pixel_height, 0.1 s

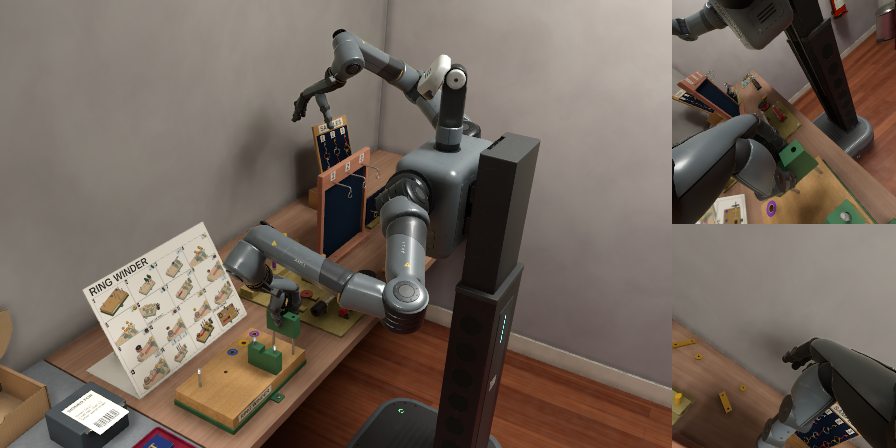R -43 637 1847, 0 100 0, -84 0 54, 96, tips 17 -13 122, 29 106 123, 6 107 125, -18 107 121. L -89 929 1273, 2 100 -1, -61 1 -79, 18, tips 17 -30 123, 25 -66 124, 6 -64 124, -14 -62 121. Base. Camera 1069, 2 47 88, 100 -4 0

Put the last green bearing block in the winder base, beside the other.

R312120432 L283319136500500500485t502480493i499509497m500505498r500504499 B500500500
